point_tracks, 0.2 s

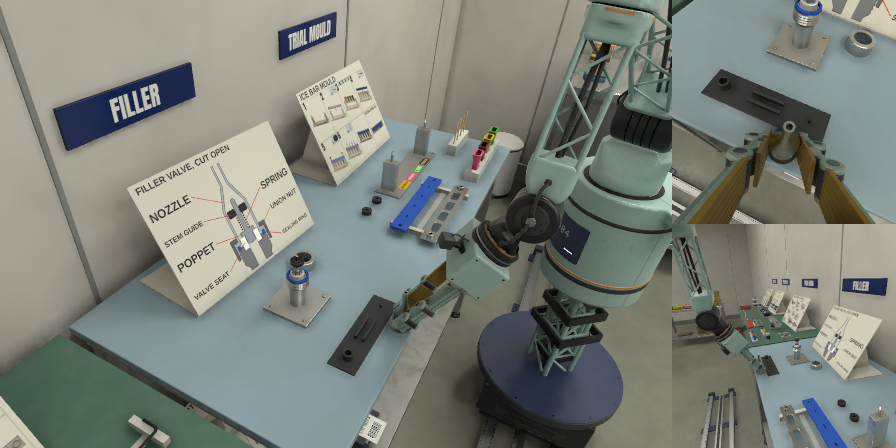R 145 186 983, -57 61 56, 19 -56 80, 37. Base. Camera 751, 4 -82 -58
0: (444.4, 281.4, 0.915)
1: (403.3, 322.3, 0.960)
2: (405.4, 302.7, 1.006)
base: (0.000, 0.000, 0.000)

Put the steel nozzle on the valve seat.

0: (445.1, 278.2, 0.911)
1: (403.9, 317.7, 0.959)
2: (405.8, 301.7, 0.997)
